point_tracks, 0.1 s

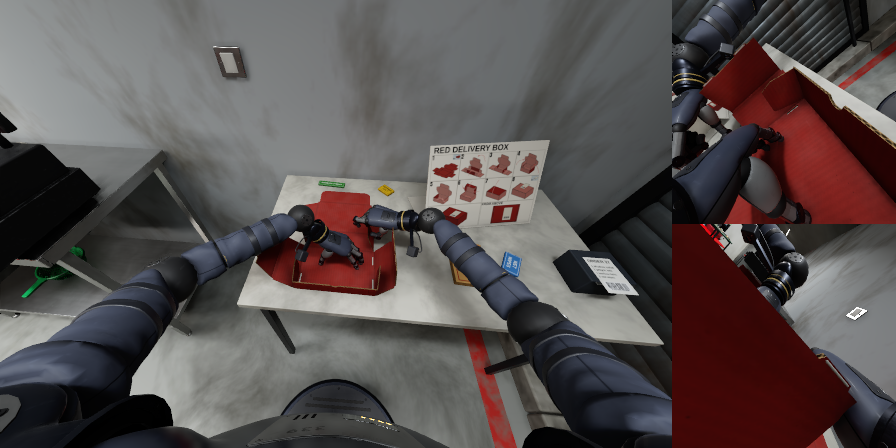R 96 21 762, -36 34 87, -87 -47 -18, 24, tips 21 20 105, 16 75 108, 6 43 74, -10 40 66, -21 39 60. L 11 130 731, 1 65 76, -99 -7 8, 96, tips 17 12 123, 21 -105 124, 2 -117 123, -12 -105 122, -28 -103 103. Base. Camera 648, 0 -66 -75
0: (382.7, 216.2, 0.658)
1: (368.7, 232.2, 0.766)
2: (357.8, 226.3, 0.758)
3: (0.021, 0.020, 0.105)
4: (0.016, 0.075, 0.108)
5: (0.006, 0.043, 0.074)
6: (-0.010, 0.040, 0.066)
7: (-0.021, 0.039, 0.060)
10: (338.2, 241.1, 0.640)
11: (320.7, 261.4, 0.736)
12: (356.1, 264.3, 0.727)
13: (0.017, 0.012, 0.123)
14: (0.021, -0.105, 0.124)
15: (0.002, -0.117, 0.123)
16: (-0.012, -0.105, 0.122)
17: (-0.028, -0.103, 0.103)
base: (0.000, 0.000, 0.000)

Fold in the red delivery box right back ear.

0: (377.4, 216.3, 0.666)
1: (365.3, 232.5, 0.774)
2: (353.8, 226.4, 0.767)
3: (0.021, 0.018, 0.107)
6: (-0.010, 0.040, 0.065)
7: (-0.021, 0.039, 0.059)
10: (338.6, 244.6, 0.653)
11: (320.5, 264.0, 0.747)
12: (354.4, 267.6, 0.740)
13: (0.012, 0.005, 0.124)
14: (0.021, -0.104, 0.125)
15: (0.004, -0.103, 0.127)
